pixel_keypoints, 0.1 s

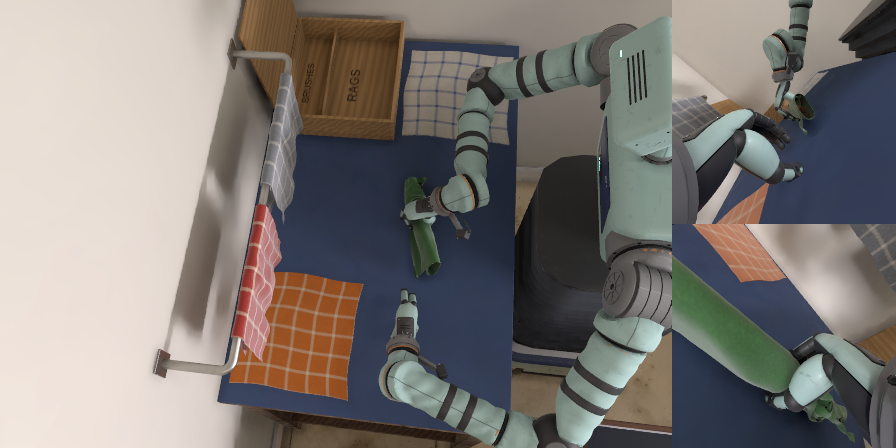R 183 1 1448, 4 37 93, -99 -9 8, 16, tips 10 14 104, 22 41 105, 4 43 105. L 156 181 1341, 10 -11 99, 1 99 11, 30, tips 12 -18 104, 17 -60 105, 3 -61 105. Base. Camera 1364, -9 -38 -92

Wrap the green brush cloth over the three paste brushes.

R582468500583499500573498499t504511499i496495498m500502500 L572646500571643500571605500t500500500m500500500 B500500500
